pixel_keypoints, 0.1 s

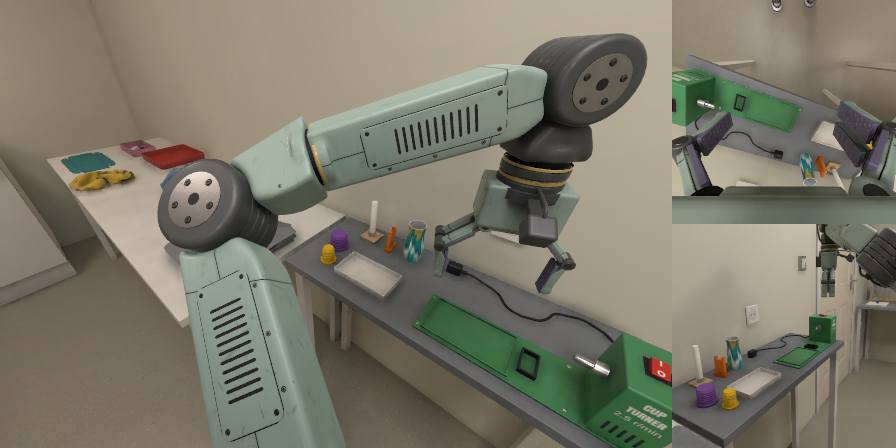R 213 76 374, 0 84 54, -94 -18 28, 120. Base. Head 19 33. Camera 542, 0 -84 -54

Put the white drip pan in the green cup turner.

R680467501708598499596561503 B505521486
